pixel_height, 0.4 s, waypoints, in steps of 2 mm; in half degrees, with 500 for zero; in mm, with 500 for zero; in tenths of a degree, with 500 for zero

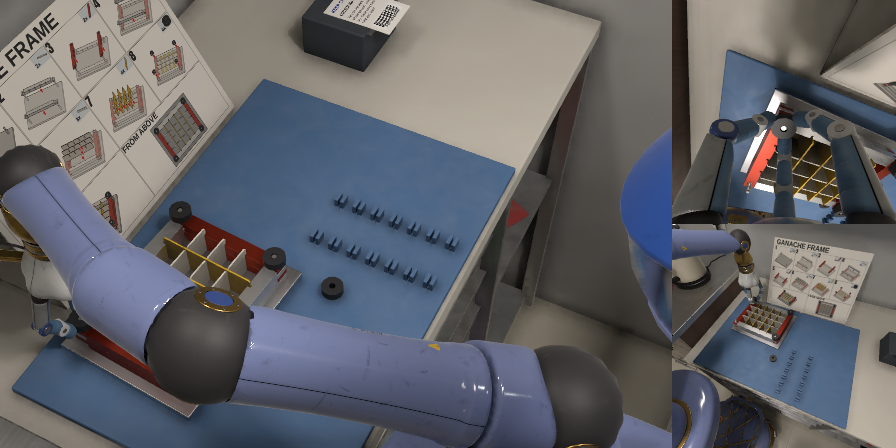R -328 1040 704, 0 100 0, 60 0 80, 23, tips 0 -20 147, 17 10 147, -17 11 147. Base. Camera 1912, -1 78 63, 100 2 0

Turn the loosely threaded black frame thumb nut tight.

R079316436500608500486t500501500i499499500m501499500 B500500500
